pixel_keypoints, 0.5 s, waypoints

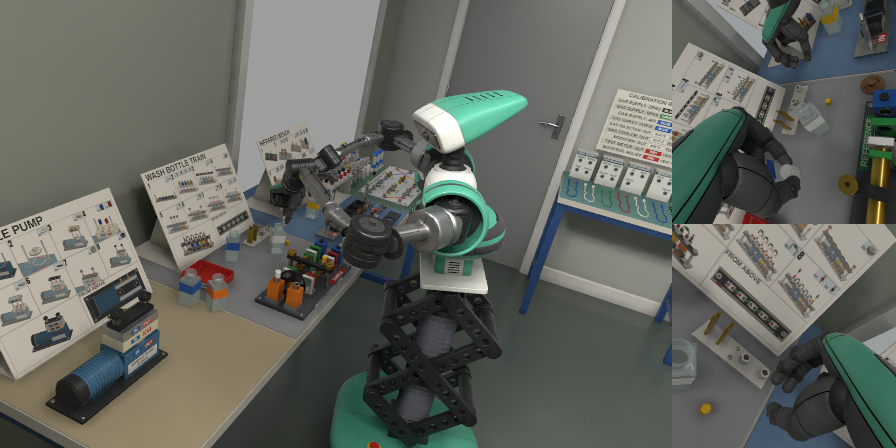R -152 -64 1880, -17 89 42, -94 -27 19, 17, tips 15 31 124, 24 63 125, 6 63 126, -10 40 66, -21 39 60. L -145 -19 1624, -18 89 42, 30 46 -84, 4, tips 15 -33 123, 16 -59 125, 7 -45 63, -10 -43 55, -22 -42 51. Base. Camera 882, 17 -89 -42

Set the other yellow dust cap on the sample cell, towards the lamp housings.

R458464494459515493447509497t500501500i500499500r500500500l500500500 L463465420456527424456524420t501486496i502514495m500500500r500500500l501501500 B500501500
